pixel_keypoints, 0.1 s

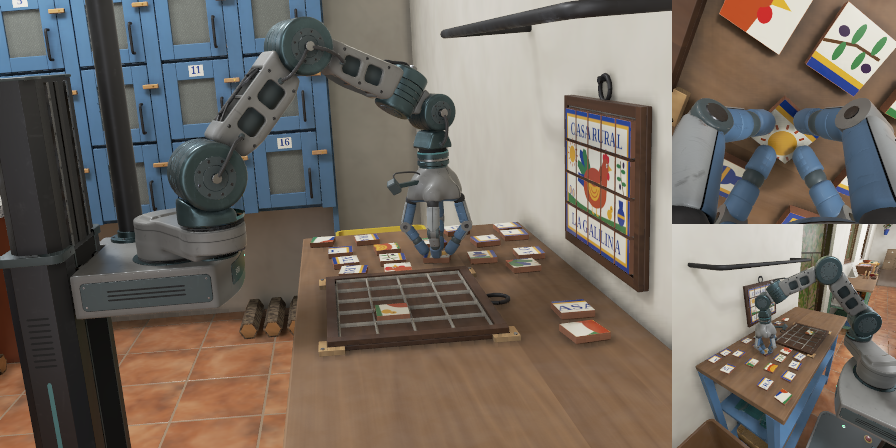R 198 44 1426, 8 97 23, 22 -24 95, 30, tips 0 -24 157, 25 0 157, 0 25 157, -24 0 157. Base. Camera 1224, -8 -97 -22

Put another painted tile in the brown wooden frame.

R597440500599534505601527495t500512495i481500492m500481491r518500492 B500500500
